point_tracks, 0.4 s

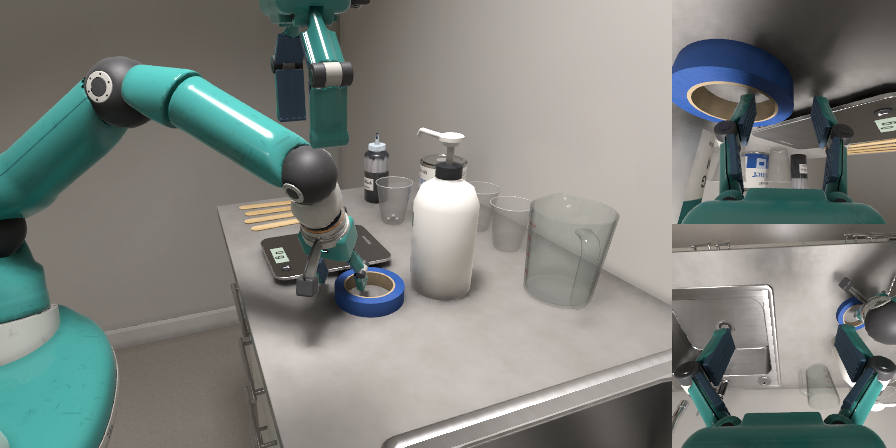R -22 -73 354, 2 92 40, -33 -37 87, 96. L 9 87 722, 18 63 75, -93 -13 33, 56. Camera 396, -2 -92 -40
0: (299.7, -42.3, 0.307)
1: (330.0, 147.5, 0.304)
2: (289.8, 119.3, 0.405)
10: (325.9, 230.6, 0.632)
11: (318.9, 272.4, 0.735)
12: (362.7, 280.3, 0.710)

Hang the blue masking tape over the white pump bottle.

0: (299.3, -42.4, 0.307)
1: (329.8, 147.4, 0.304)
2: (289.7, 119.3, 0.405)
10: (325.7, 231.0, 0.632)
11: (330.0, 274.8, 0.728)
12: (350.7, 278.5, 0.716)
